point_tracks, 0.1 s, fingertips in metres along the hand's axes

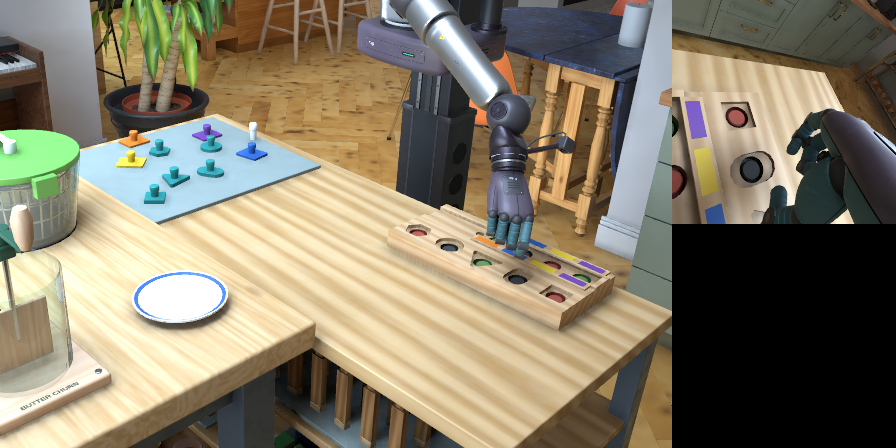R 306 47 1396, -5 89 45, 0 45 -89, 22, tips 16 21 107, 17 73 108, 6 44 74, -9 40 65, -21 38 59. Base. Camera 751, 4 -89 -46
0: (521.8, 187.2, 1.342)
1: (509.1, 244.6, 1.415)
2: (513.7, 256.1, 1.377)
3 thumb: (0.016, 0.021, 0.107)
4 index: (0.017, 0.073, 0.108)
5 middle: (0.006, 0.044, 0.074)
6 ring: (-0.009, 0.040, 0.065)
7 little: (-0.021, 0.038, 0.059)
base: (0.000, 0.000, 0.000)

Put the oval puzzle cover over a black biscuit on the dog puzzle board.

0: (492.1, 167.0, 1.364)
1: (481.1, 224.2, 1.437)
2: (485.0, 235.2, 1.400)
3 thumb: (0.017, 0.021, 0.106)
4 index: (0.016, 0.073, 0.108)
7 little: (-0.021, 0.039, 0.059)
